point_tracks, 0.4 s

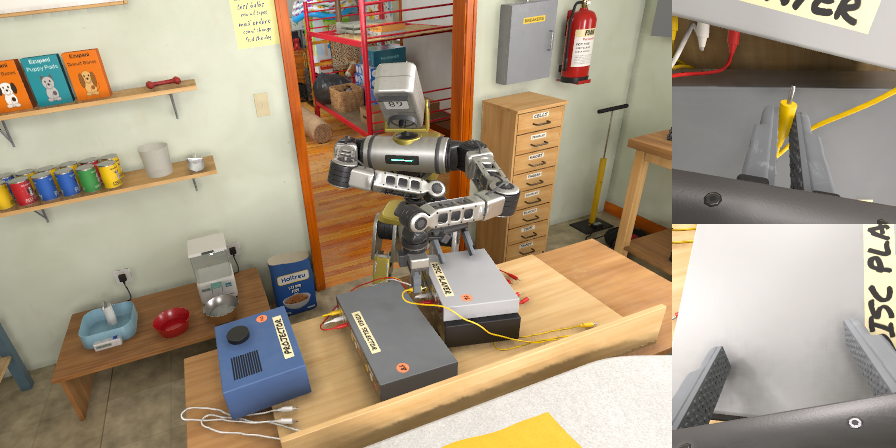R 361 94 1344, 28 93 -23, -95 23 -23, 88. L 219 170 1226, 11 88 46, 7 46 -89, 11. Base. Camera 897, -10 -88 -47
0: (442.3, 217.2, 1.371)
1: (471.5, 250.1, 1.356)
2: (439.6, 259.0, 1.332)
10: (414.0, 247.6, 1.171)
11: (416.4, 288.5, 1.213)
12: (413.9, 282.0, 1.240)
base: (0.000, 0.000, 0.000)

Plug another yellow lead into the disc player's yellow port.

0: (442.5, 220.8, 1.375)
1: (471.4, 253.7, 1.362)
2: (439.6, 262.7, 1.338)
10: (412.2, 246.3, 1.202)
11: (414.0, 285.0, 1.249)
12: (412.4, 280.9, 1.266)
